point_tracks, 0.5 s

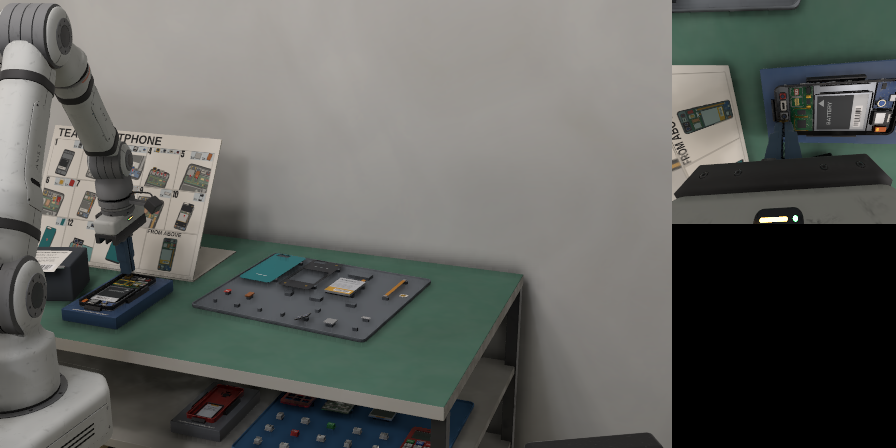R -412 83 1938, 6 91 42, -35 41 -85, 2. Base. Camera 1539, -1 -95 -31
0: (117.4, 209.6, 1.888)
1: (129.3, 262.7, 1.947)
2: (123.4, 267.7, 1.928)
base: (0.000, 0.000, 0.000)

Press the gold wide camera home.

0: (121.1, 210.2, 1.904)
1: (129.0, 266.1, 1.952)
2: (122.9, 270.1, 1.931)
